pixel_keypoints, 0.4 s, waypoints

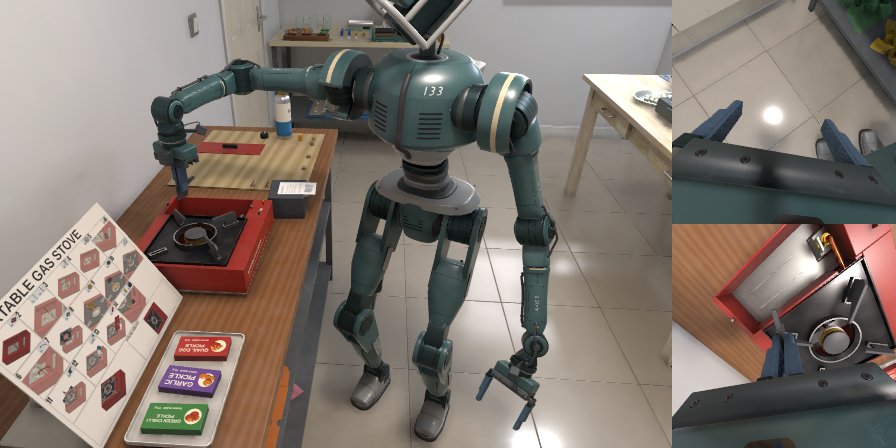R -411 -102 1359, 1 85 53, 87 26 -42, 4. L 433 498 1364, -41 90 16, -61 -40 69, 110. Base. Camera 1618, -1 -85 -53

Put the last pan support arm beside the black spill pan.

R313429411322493416324497416 L681719500 B500500500
